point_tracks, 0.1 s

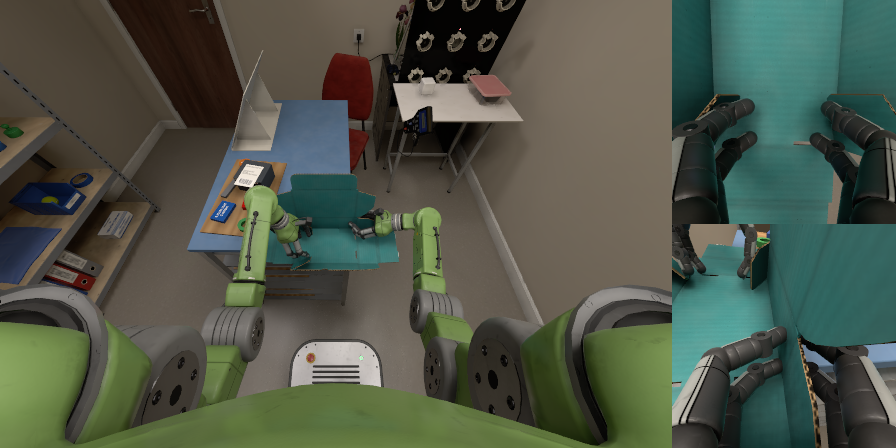R 60 2 828, -90 5 43, 14 -91 40, 0, tips 18 -3 141, 18 9 144, -18 5 143, -18 -8 143. L -117 70 781, 31 51 80, 0 84 -54, 62, tips 18 42 148, 18 -36 148, -18 -36 148, -18 36 148. Base. Head 0 57. Camera 1566, 0 -54 -84
0: (383.5, 221.9, 0.777)
1: (350.9, 226.0, 0.824)
2: (351.6, 221.1, 0.832)
3: (0.018, -0.003, 0.141)
4: (0.018, 0.009, 0.144)
5: (-0.018, 0.005, 0.143)
6: (-0.018, -0.008, 0.143)
10: (284.7, 225.7, 0.685)
11: (300.6, 253.8, 0.759)
12: (302.5, 232.7, 0.804)
13: (0.018, 0.042, 0.148)
14: (0.018, -0.036, 0.148)
15: (-0.018, -0.036, 0.148)
16: (-0.018, 0.036, 0.148)
base: (0.000, 0.000, 0.000)
head: (0.002, 0.998)

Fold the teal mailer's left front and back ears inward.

0: (383.2, 223.4, 0.783)
1: (350.9, 227.4, 0.831)
2: (351.5, 222.5, 0.839)
3: (0.018, 0.015, 0.129)
4: (0.018, -0.029, 0.116)
5: (-0.018, -0.028, 0.118)
6: (-0.018, 0.028, 0.117)
10: (283.8, 223.5, 0.672)
11: (300.0, 253.6, 0.744)
12: (302.1, 229.9, 0.793)
13: (0.018, 0.047, 0.147)
14: (0.018, -0.043, 0.147)
15: (-0.018, -0.043, 0.147)
16: (-0.018, 0.044, 0.147)
